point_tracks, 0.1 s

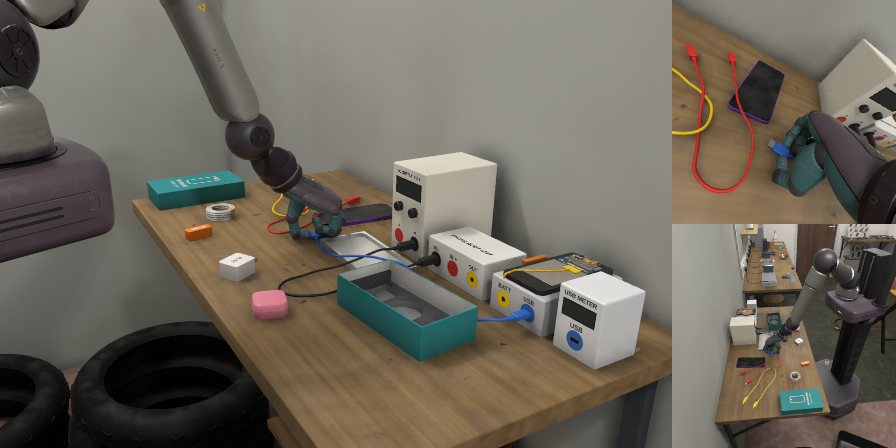R -34 29 1106, -3 89 46, 96 -9 25, 7, tips 17 30 107, 18 60 108, 6 44 74, -10 40 66, -21 39 59. Base. Camera 408, 0 -94 -35
0: (316.9, 177.0, 1.051)
1: (308.1, 240.4, 1.103)
2: (322.8, 238.9, 1.110)
3: (0.017, 0.030, 0.107)
4: (0.018, 0.060, 0.108)
5: (0.006, 0.044, 0.074)
6: (-0.010, 0.040, 0.066)
7: (-0.021, 0.039, 0.059)
base: (0.000, 0.000, 0.000)

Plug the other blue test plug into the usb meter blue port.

0: (316.9, 176.2, 1.051)
1: (309.9, 239.5, 1.104)
2: (321.0, 238.4, 1.109)
3: (0.019, 0.050, 0.096)
4: (0.022, 0.043, 0.096)
5: (0.006, 0.044, 0.071)
6: (-0.010, 0.040, 0.063)
7: (-0.021, 0.039, 0.057)
